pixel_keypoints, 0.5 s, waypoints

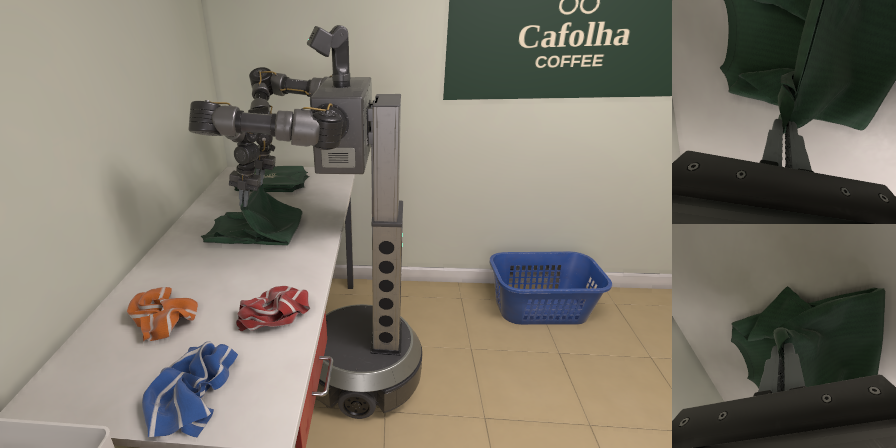R -331 -184 2009, -16 86 48, 98 21 -4, 4. L -362 -83 1818, -16 86 48, 98 20 -5, 6. Base. Camera 1723, -4 -89 -46

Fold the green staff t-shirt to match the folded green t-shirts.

R426397500422434500425435500 L409426500412468500403465500 B566500499
